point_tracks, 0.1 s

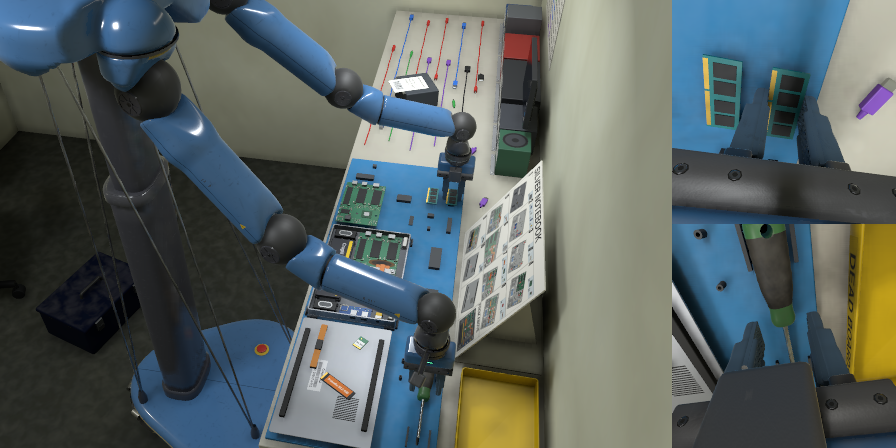R 184 328 1420, 1 74 67, 98 13 -15, 42. L 321 -82 1915, 1 74 67, 98 13 -16, 29. Base. Camera 1259, -1 -74 -67
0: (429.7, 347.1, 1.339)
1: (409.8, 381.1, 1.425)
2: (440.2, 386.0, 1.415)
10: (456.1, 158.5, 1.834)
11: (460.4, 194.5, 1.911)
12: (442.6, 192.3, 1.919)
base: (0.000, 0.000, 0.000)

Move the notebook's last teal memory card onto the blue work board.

0: (429.3, 349.2, 1.344)
1: (409.5, 383.0, 1.429)
2: (439.7, 388.0, 1.419)
10: (456.0, 158.4, 1.835)
11: (458.8, 194.3, 1.912)
12: (443.9, 192.4, 1.919)
